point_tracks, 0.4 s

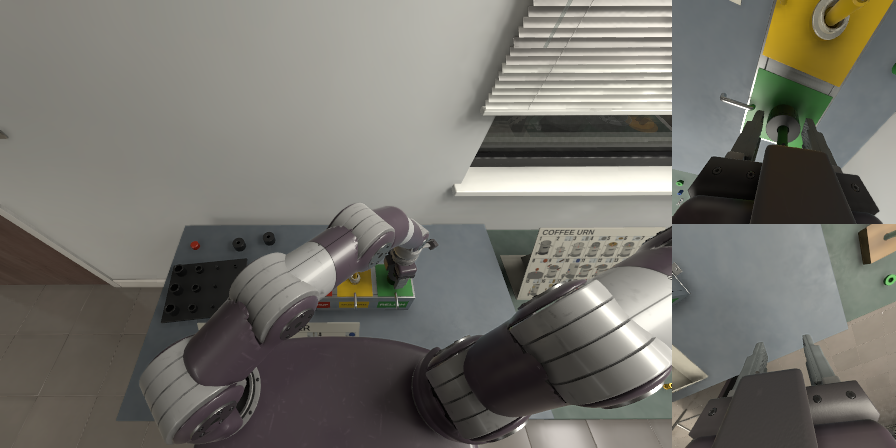R 437 297 710, 1 57 82, 96 22 -16, 52. L 181 157 883, -1 58 82, -19 -80 57, 55. Base. Head 0 55. Camera 1736, 0 -57 -82
0: (542.6, 331.9, 0.611)
1: (498.6, 340.4, 0.716)
2: (529.9, 349.1, 0.704)
10: (402.3, 255.3, 0.785)
11: (390.9, 263.7, 0.904)
12: (398.4, 286.1, 0.861)
base: (0.000, 0.000, 0.000)
head: (0.001, 0.959)

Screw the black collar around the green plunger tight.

0: (542.6, 331.9, 0.611)
1: (498.5, 340.4, 0.716)
2: (529.9, 349.1, 0.704)
10: (402.7, 255.3, 0.785)
11: (392.0, 266.1, 0.899)
12: (397.9, 283.5, 0.866)
head: (0.004, 0.960)
